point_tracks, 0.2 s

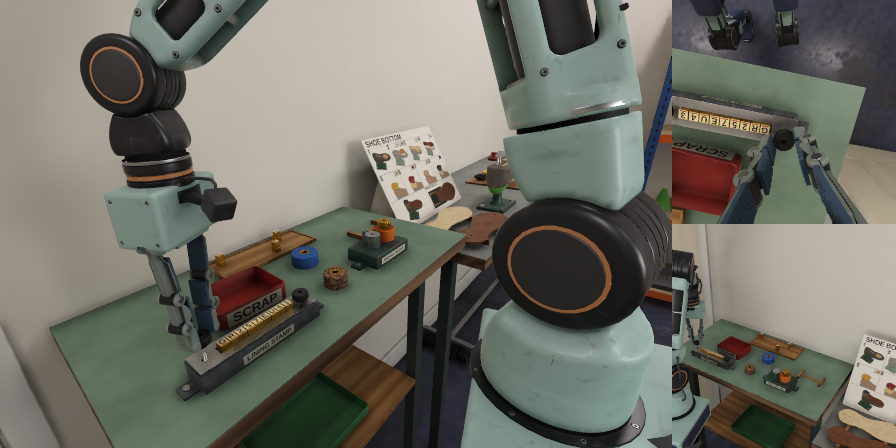R -171 124 417, 5 93 36, -26 36 -90, 25. Base. Camera 343, -5 -93 -36
0: (174.6, 234.2, 0.374)
1: (206.8, 312.9, 0.437)
2: (183.7, 335.9, 0.397)
base: (0.000, 0.000, 0.000)

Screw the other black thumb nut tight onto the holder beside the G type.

0: (175.2, 237.6, 0.376)
1: (201.3, 321.5, 0.428)
2: (191.1, 331.8, 0.410)
